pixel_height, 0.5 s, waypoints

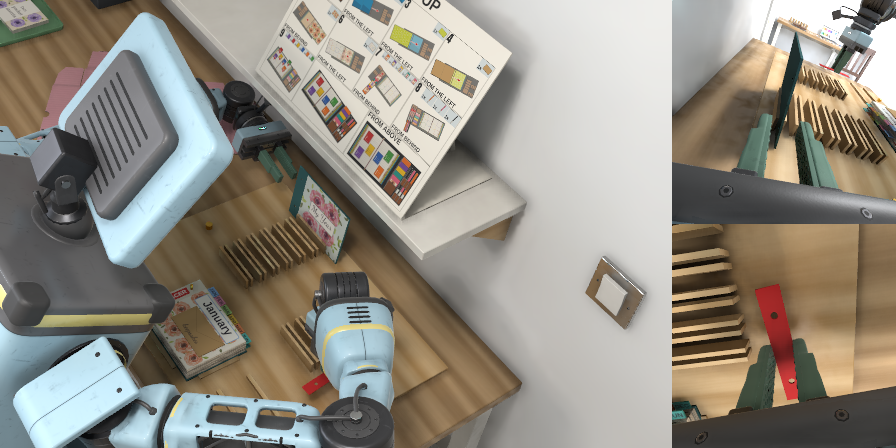R 131 1325 925, 1 100 1, 65 0 -76, 19. L 31 1308 1388, 54 17 -83, -81 -16 -56, 24. Base. Camera 1380, 7 72 69, 99 -10 0

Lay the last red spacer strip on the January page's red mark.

R234314086500507501482 L284173072 B500500500
